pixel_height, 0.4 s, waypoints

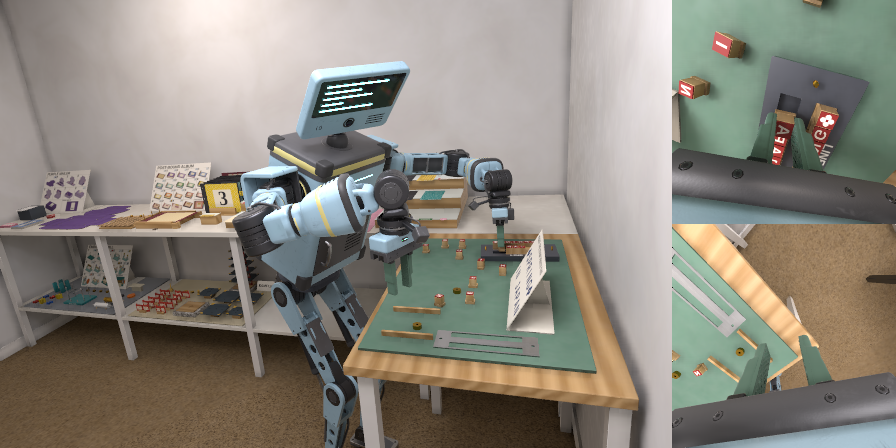R 88 419 900, 0 100 0, -74 1 -67, 36. L 490 569 1467, -2 99 -14, 29 14 95, 19. Base. Camera 633, -3 29 96, 99 11 0

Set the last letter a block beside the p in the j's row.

R399284214 L500244053502500499481 B500500500
